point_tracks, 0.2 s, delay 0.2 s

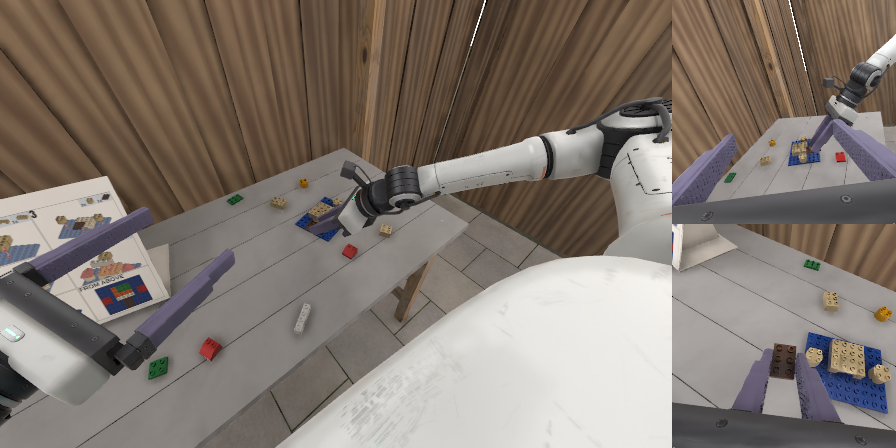R -43 2 634, -64 27 72, 45 -64 63, 31. L -202 20 323, 39 -56 73, 90 39 -18, 128. Base. Camera 561, 0 -70 -72
0: (349.9, 209.4, 0.547)
1: (313.1, 230.2, 0.618)
2: (322.8, 217.6, 0.650)
10: (73.3, 314.6, 0.235)
11: (226.8, 262.2, 0.310)
12: (137.4, 216.5, 0.337)
base: (0.000, 0.000, 0.000)

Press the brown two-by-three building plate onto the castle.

0: (362.3, 199.3, 0.619)
1: (331.9, 213.2, 0.706)
2: (335.7, 209.2, 0.718)
10: (73.4, 314.5, 0.236)
11: (226.8, 262.2, 0.310)
12: (137.4, 216.6, 0.337)
